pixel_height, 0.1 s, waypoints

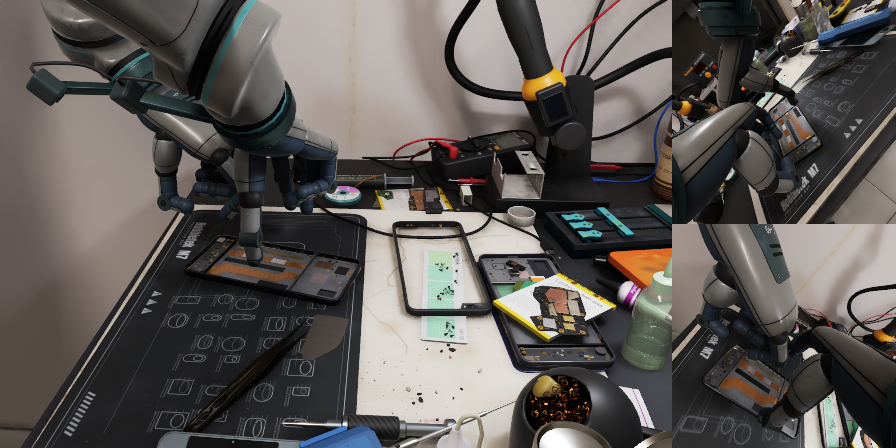R -59 274 514, 0 100 1, 33 -1 94, 89, tips 14 -5 122, 23 99 121, 6 100 123, -9 32 78, -19 33 70. L -131 280 536, 2 100 -1, -94 2 34, 14, tips 17 -25 104, 17 -71 105, 6 -36 87, -8 -31 79, -18 -32 70. Camera 330, 0 47 88, 100 1 0

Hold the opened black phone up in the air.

R279243039500500500501t500500500i500500500m500500500r500499499l501499500 L211242027501499500499t500500500i499500500m500500500r500500500l500500499
